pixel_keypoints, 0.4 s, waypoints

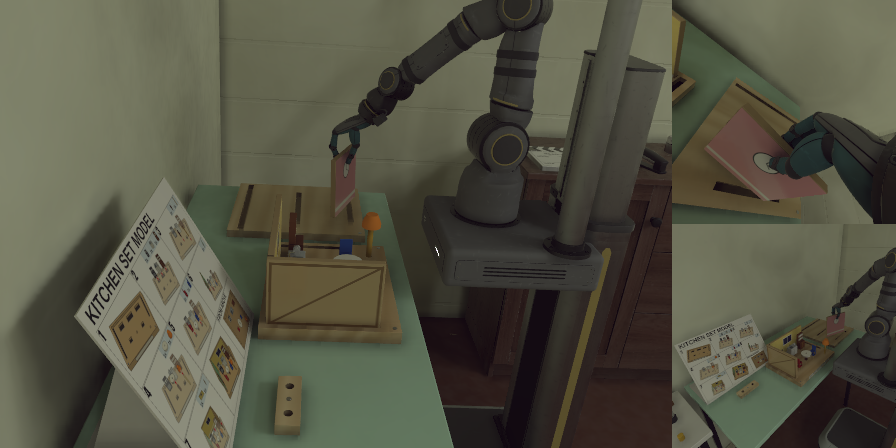R 20 -153 1493, -5 91 42, -94 -18 29, 8, tips 13 31 104, 18 51 105, 4 51 105. Base. Camera 621, 6 -91 -41

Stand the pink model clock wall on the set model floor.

R497335449498415448492412452t501510497i500494498m500498499 B500500500
